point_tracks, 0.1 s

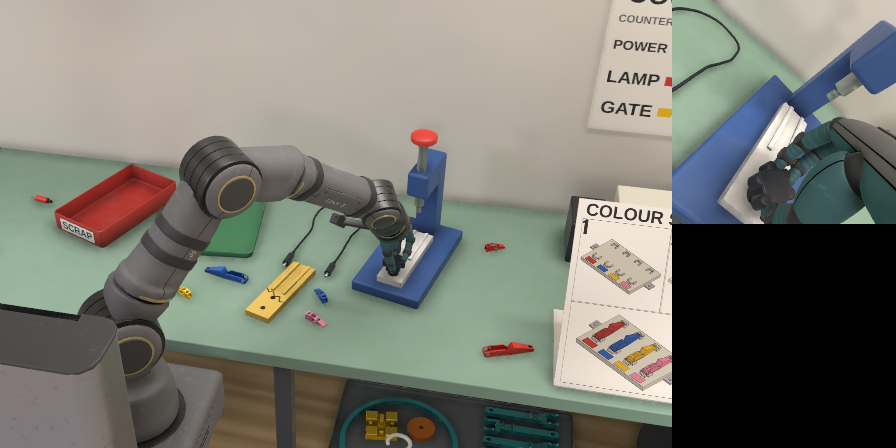R 104 67 1557, -1 82 57, 49 -49 72, 22, tips 8 23 103, 19 57 104, 3 59 104. Base. Camera 1010, 1 -82 -58
0: (397.0, 204.4, 1.489)
1: (388.1, 266.6, 1.542)
2: (398.6, 254.2, 1.572)
3: (0.008, 0.023, 0.103)
4: (0.019, 0.057, 0.104)
5: (0.003, 0.059, 0.104)
base: (0.000, 0.000, 0.000)

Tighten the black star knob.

0: (396.9, 204.3, 1.489)
1: (388.1, 262.3, 1.553)
2: (398.2, 258.1, 1.563)
3: (0.018, 0.058, 0.086)
4: (0.017, 0.032, 0.095)
5: (0.004, 0.044, 0.099)
